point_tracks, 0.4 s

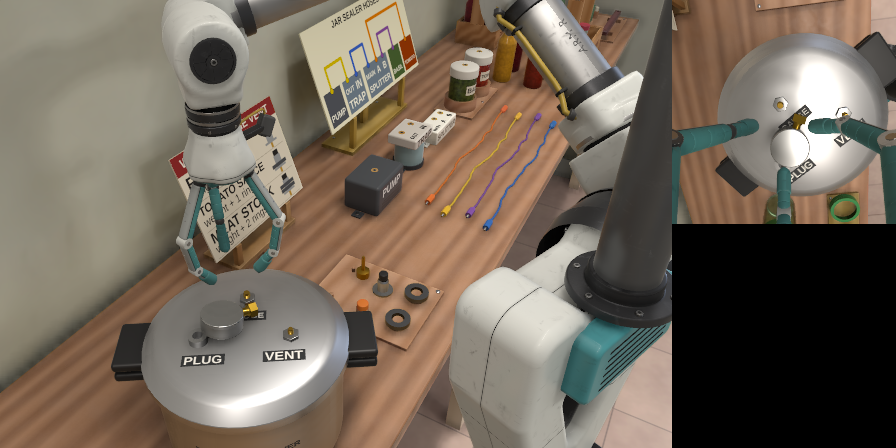R -138 50 800, -1 80 60, 39 56 -73, 59, tips 0 -37 199, 31 18 199, -31 18 199. Camera 822, 0 -79 -61
0: (221.4, 185.2, 0.728)
1: (223.3, 243.4, 0.829)
2: (238.7, 279.5, 0.771)
3: (0.000, -0.037, 0.199)
4: (0.031, 0.018, 0.199)
5: (-0.031, 0.018, 0.199)

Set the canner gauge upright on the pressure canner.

0: (220.3, 196.0, 0.729)
1: (203.3, 258.0, 0.820)
2: (253.0, 286.2, 0.778)
3: (0.000, -0.042, 0.199)
4: (0.036, 0.021, 0.199)
5: (-0.036, 0.020, 0.199)
